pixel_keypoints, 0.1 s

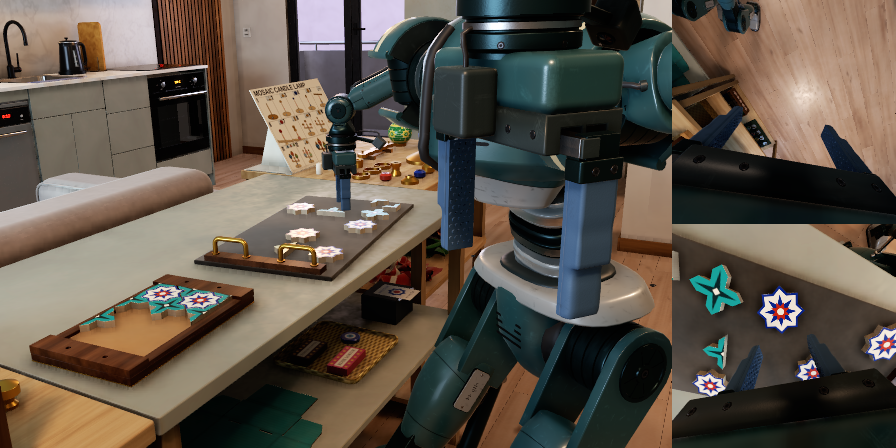R 17 -53 1545, 3 96 29, 14 29 -95, 63. L 104 20 406, 3 96 29, 36 26 -89, 110. Base. Camera 479, -3 -96 -29

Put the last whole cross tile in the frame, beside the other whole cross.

R521385530519453529526466531 L681241500 B500500500
